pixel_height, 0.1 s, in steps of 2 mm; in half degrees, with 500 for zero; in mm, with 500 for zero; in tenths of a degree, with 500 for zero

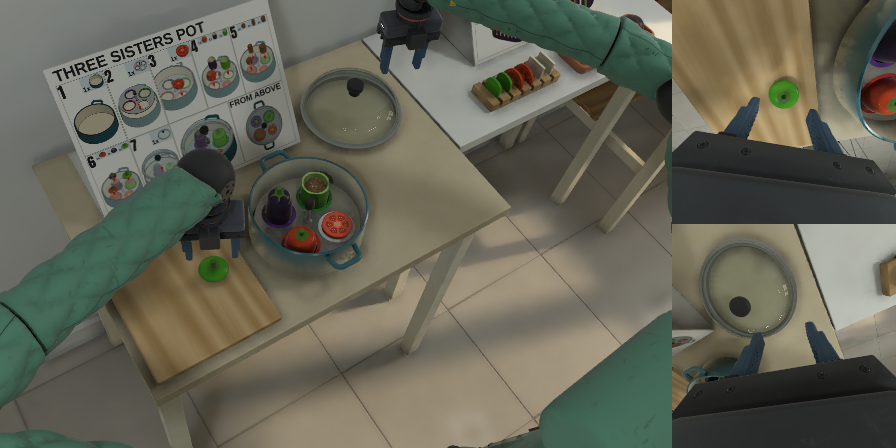R 227 956 1020, 0 100 0, 95 0 30, 58. L -107 1034 614, 0 100 0, 99 0 12, 66. Base. Camera 1917, 9 83 55, 99 -10 0

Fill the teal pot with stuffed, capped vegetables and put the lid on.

R400063481500500500500 L211251440500500500500 B500500500
